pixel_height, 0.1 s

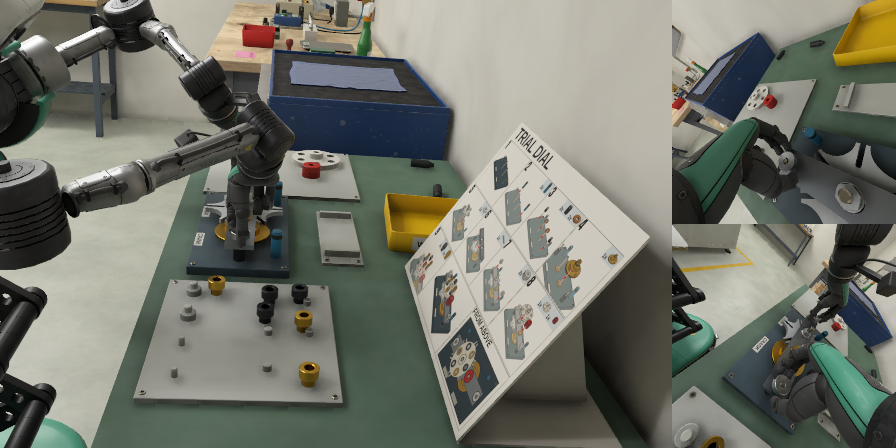R -113 448 970, -2 100 -1, -22 0 98, 33, tips 15 23 124, 24 71 126, 6 71 125, -10 41 66, -21 39 59. L -130 447 1226, 1 100 -1, -57 0 -82, 33, tips 15 -23 125, 24 -71 126, 6 -71 125, -10 -41 66, -21 -39 59. Base. Camera 505, 3 40 92, 100 -9 0

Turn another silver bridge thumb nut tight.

R238230058500444500493t500505500i500494500m500495500r500500500l500500499 L246174057501444501492t500494500i500506500m500505500l501501499 B500500500
